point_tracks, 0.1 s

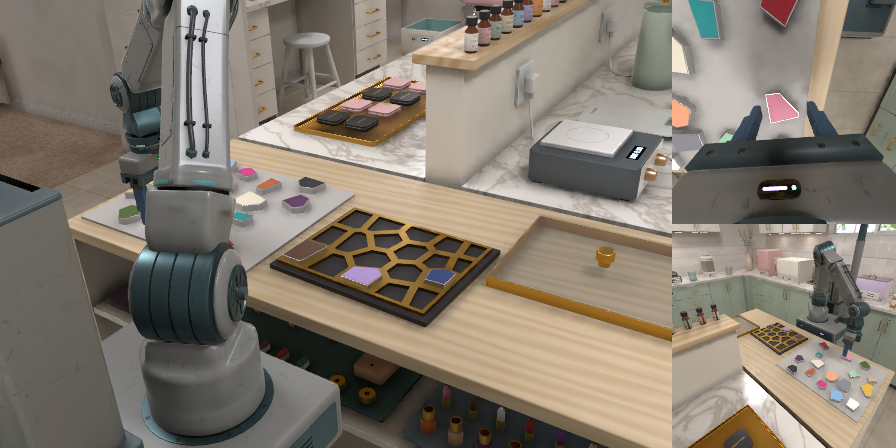R -317 -26 1266, 6 88 46, -47 44 -77, 65. Camera 609, -5 -88 -47
0: (148.0, 147.0, 1.211)
1: (175.4, 199.2, 1.299)
2: (144.7, 218.8, 1.234)

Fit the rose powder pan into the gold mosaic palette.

0: (143.0, 148.5, 1.220)
1: (170.2, 200.1, 1.308)
2: (139.7, 219.7, 1.243)
